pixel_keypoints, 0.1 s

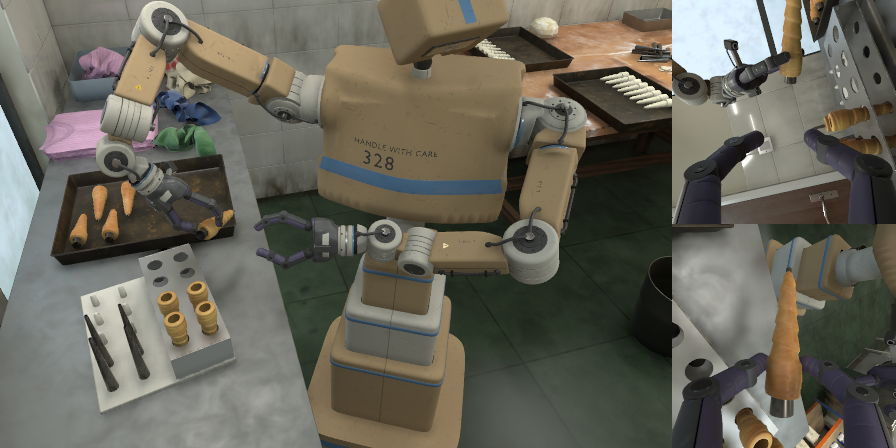R -266 4 1070, 59 55 59, 81 -42 -41, 26, tips 0 -22 146, 0 21 146. L -142 30 991, -100 -1 2, 0 90 44, 38, tips 0 27 146, 0 -27 147. Base. Camera 863, 0 -77 -63

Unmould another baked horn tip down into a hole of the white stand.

R341464468387512466396499472t500505498i500494498 L488523500427543501426500499t500500500i500500500 B500500500
